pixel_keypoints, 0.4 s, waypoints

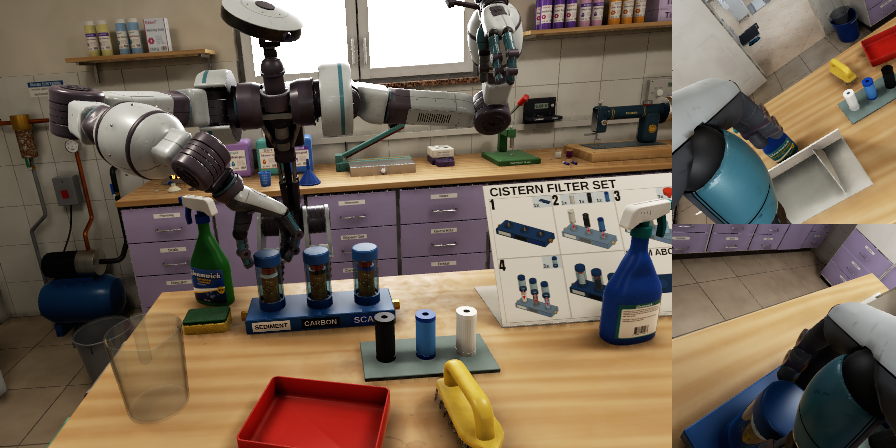R -148 67 1011, 5 95 32, 87 -19 45, 63, tips 22 16 153, 30 100 155, 6 99 155. L 378 -356 1135, 7 95 31, -2 -31 95, 119, tips 21 14 152, 30 -130 154, 6 -130 154. Base. Camera 522, -7 -95 -31

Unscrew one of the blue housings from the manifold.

R424464501413543525447543476t500500500i500500500 L657198500646278500665279500 B500500500
